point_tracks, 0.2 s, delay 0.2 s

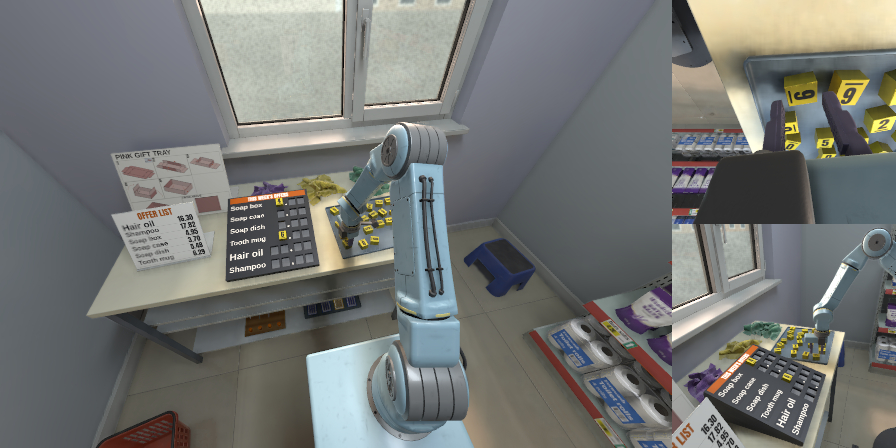R 54 71 871, 0 69 73, -42 -66 62, 38. Camera 732, 0 -69 -73
0: (350.3, 219.7, 0.783)
1: (352.4, 246.6, 0.853)
2: (345.4, 236.0, 0.889)

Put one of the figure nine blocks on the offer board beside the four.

0: (350.3, 221.7, 0.792)
1: (352.1, 248.2, 0.861)
2: (345.2, 237.5, 0.897)
